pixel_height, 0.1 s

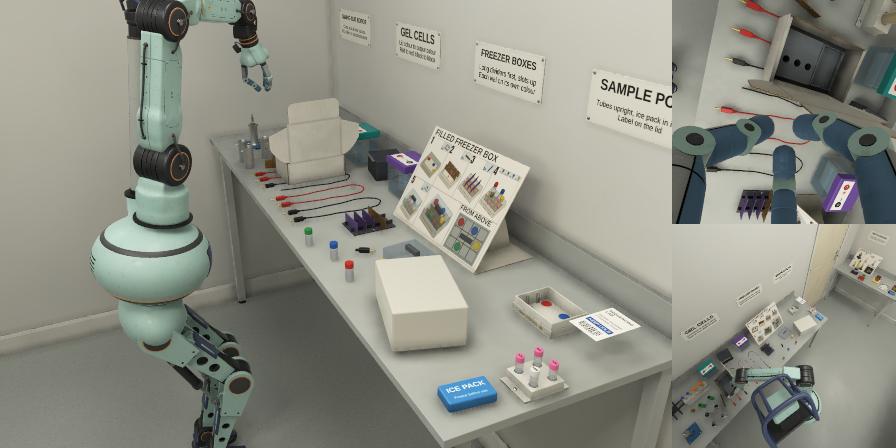R -255 451 2020, 17 95 27, 96 -22 18, 17, tips 0 -17 146, 15 8 147, -14 9 147. Base. Camera 813, -2 43 90, 100 4 0

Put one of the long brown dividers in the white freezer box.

R262085362500500500499t500501500i500500500m500500500 B510528507
